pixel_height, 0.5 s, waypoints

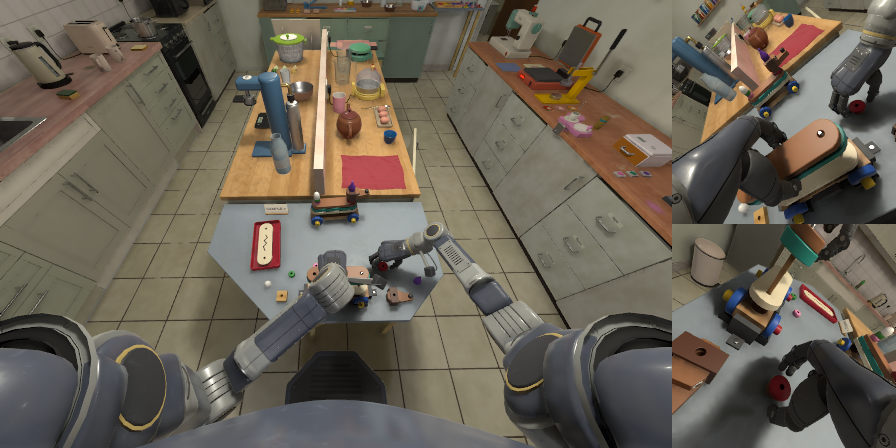R 176 768 355, -9 100 1, -99 -9 6, 49, tips 15 14 124, 24 79 125, 7 79 125, -10 40 66, -22 39 60. L 7 630 262, 0 100 0, 0 0 -100, 44, tips 16 -17 124, 24 -76 125, 6 -76 125, -10 -43 56, -22 -42 51. Base. Head 0 54. Camera 794, 0 82 58, 100 0 0

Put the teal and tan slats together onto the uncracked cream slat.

R383265026500500500501t500500500i500500500m500500500r500500500l500500500 L337277138500500500485t502470492i499516497m500515496r500500500l501501501 B500500500 E500500
